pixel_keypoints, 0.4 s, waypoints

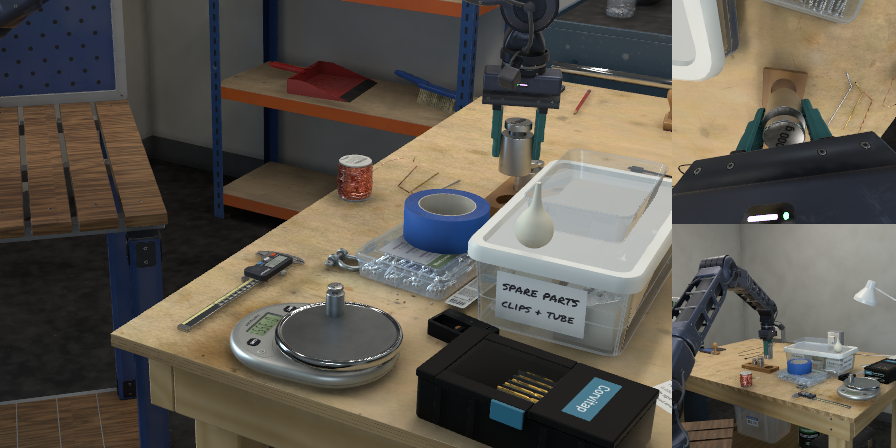R 269 -112 1670, -2 91 40, -99 -8 14, 48. Camera 664, 2 -92 -40

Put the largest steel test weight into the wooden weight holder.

R683311509696428509657423509
